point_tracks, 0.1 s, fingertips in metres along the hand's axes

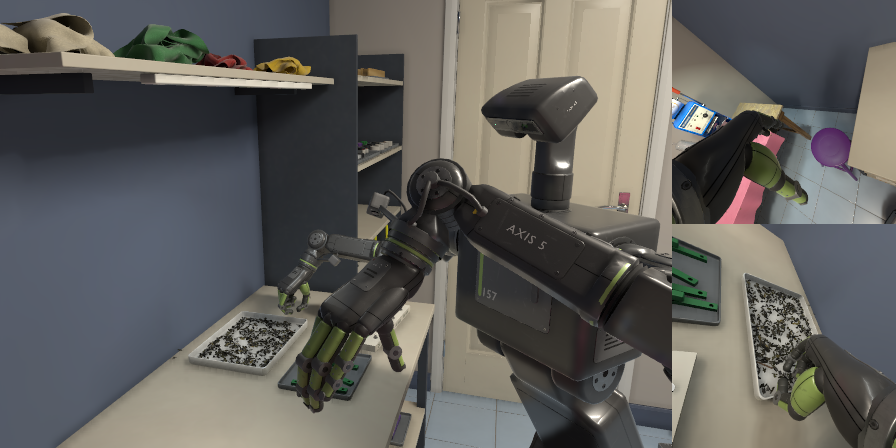R -121 263 1501, 1 97 24, -82 15 -56, 4, tips 17 34 106, 18 61 108, 7 43 74, -10 40 66, -21 39 60. L 20 168 570, 1 97 24, 88 -12 46, 96, tips 15 12 123, 21 -106 124, 4 -106 125, -13 -107 122, -28 -104 102. Base. Camera 662, -1 -97 -24
0: (292.4, 274.0, 1.473)
1: (297.1, 311.8, 1.508)
2: (290.2, 313.8, 1.494)
3 thumb: (0.017, 0.034, 0.106)
4 index: (0.018, 0.061, 0.108)
5 middle: (0.007, 0.043, 0.074)
6 ring: (-0.010, 0.040, 0.066)
7 little: (-0.021, 0.039, 0.060)
10: (352.6, 272.0, 0.541)
11: (395.9, 361.3, 0.596)
12: (305.9, 388.5, 0.543)
13 thumb: (0.015, 0.012, 0.123)
14 index: (0.021, -0.106, 0.124)
15 middle: (0.004, -0.106, 0.125)
16 ring: (-0.013, -0.107, 0.122)
17 little: (-0.028, -0.104, 0.102)
base: (0.000, 0.000, 0.000)

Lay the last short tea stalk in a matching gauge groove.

0: (284.6, 281.0, 1.467)
1: (289.5, 318.5, 1.504)
2: (282.9, 320.9, 1.489)
3 thumb: (0.017, 0.033, 0.106)
5 middle: (0.007, 0.044, 0.074)
6 ring: (-0.010, 0.040, 0.065)
7 little: (-0.021, 0.040, 0.059)
10: (352.2, 272.4, 0.541)
11: (395.4, 361.6, 0.596)
12: (305.3, 388.9, 0.543)
